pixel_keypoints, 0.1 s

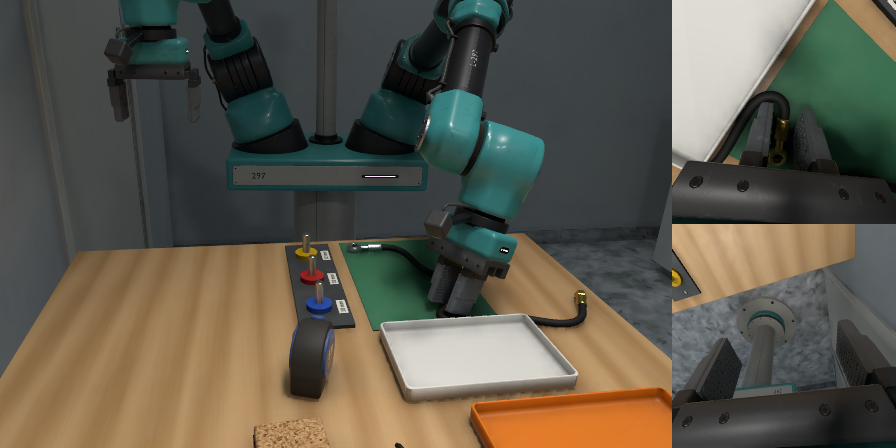R -262 -165 858, -2 93 37, -100 0 -6, 94. L 149 97 757, -33 93 15, -57 -32 75, 23. Camera 387, 2 -93 -37

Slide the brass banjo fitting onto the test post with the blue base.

R315204500 L646481500607605489619616511
